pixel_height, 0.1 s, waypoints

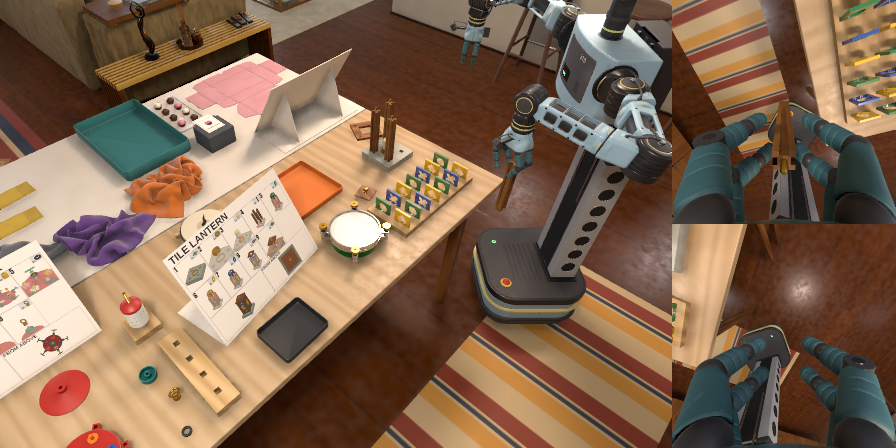R 499 883 1707, -1 100 -1, 31 1 95, 36, tips 19 -26 131, 19 26 131, -19 26 131, -19 -25 131. L 494 890 1071, 0 100 -1, -47 1 88, 36, tips 19 26 131, 19 -26 131, -19 -15 130, -19 16 130. Base. Camera 1157, -1 72 69, 100 1 0

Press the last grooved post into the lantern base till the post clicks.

R469057275500500500501t500500499i500499499m500499500r500500500 L509166267500500500499t500501500i500500500m500516493r500484493 B504417552
